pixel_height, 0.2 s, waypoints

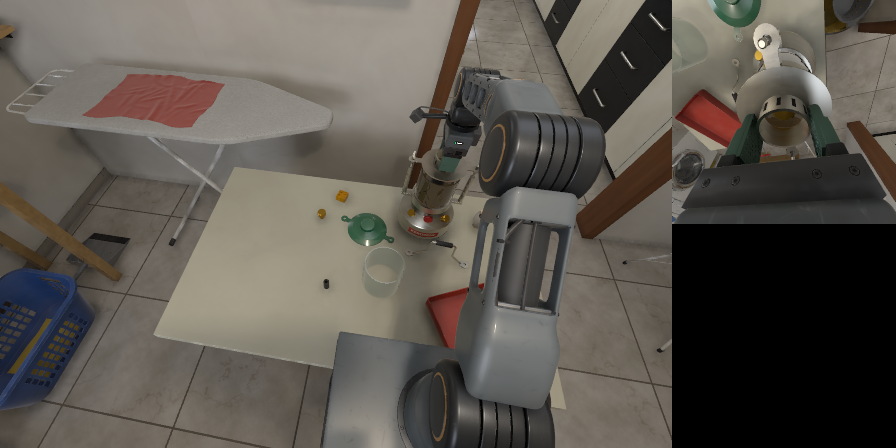R 279 549 575, 0 100 0, 22 0 97, 57. Base. Camera 812, 0 83 56, 100 0 0

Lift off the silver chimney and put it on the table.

R450147293500502500490 B500500500
